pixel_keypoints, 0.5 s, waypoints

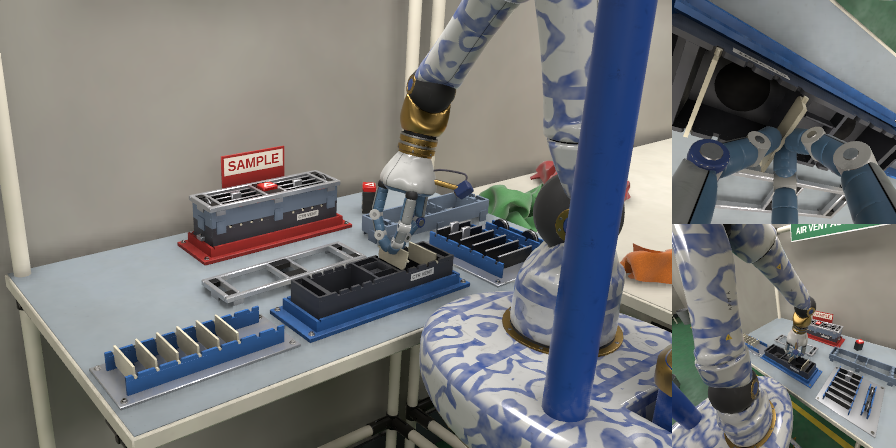R 92 31 1221, -22 95 22, -77 -3 -64, 2, tips 0 -11 147, 7 5 147, -6 4 148. Base. Camera 563, 2 -93 -37

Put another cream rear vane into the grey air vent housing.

R572435506558543504550542506t500504498i497498499m503497498 B500500500
